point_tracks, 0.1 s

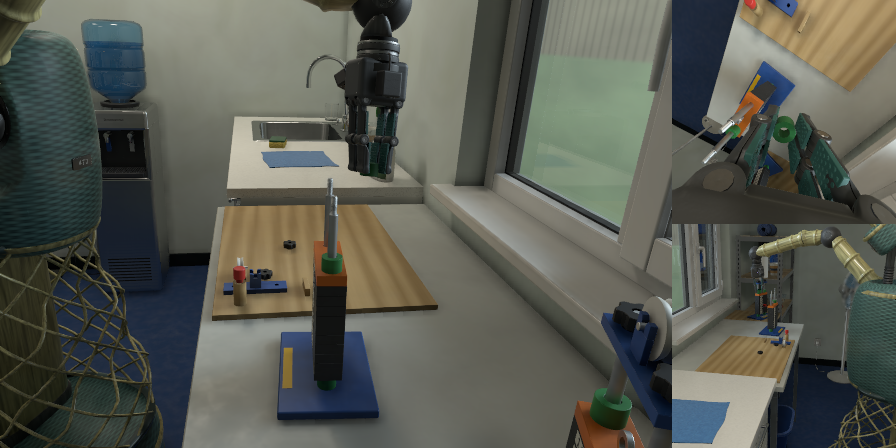R 52 -98 778, -6 98 17, 91 -1 42, 24. Base. Camera 494, 4 -94 -35
0: (375.0, 79.3, 0.757)
1: (356.1, 159.1, 0.768)
2: (381.4, 160.2, 0.787)
base: (0.000, 0.000, 0.000)

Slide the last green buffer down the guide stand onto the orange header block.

0: (379.4, 71.5, 0.697)
1: (362.9, 158.4, 0.720)
2: (383.7, 158.2, 0.734)
